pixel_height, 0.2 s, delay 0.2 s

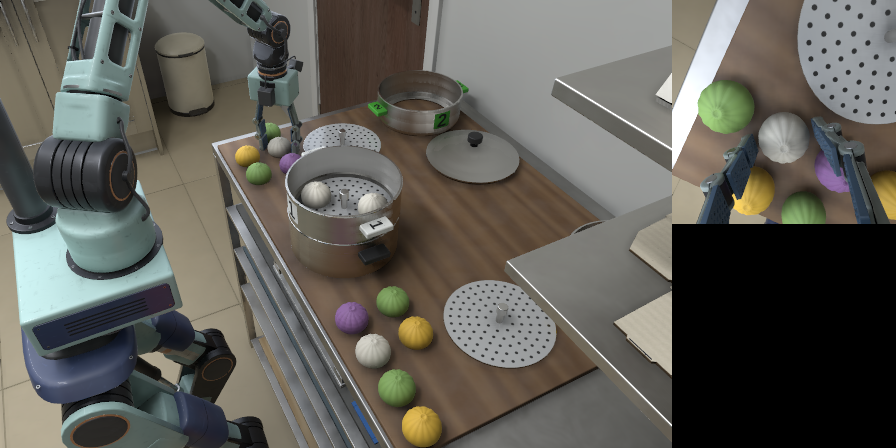R -144 752 1125, 0 100 0, 95 0 -32, 69. Base. Camera 789, -1 67 75, 100 1 0

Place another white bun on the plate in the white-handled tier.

R278143038500500500486 B500500500
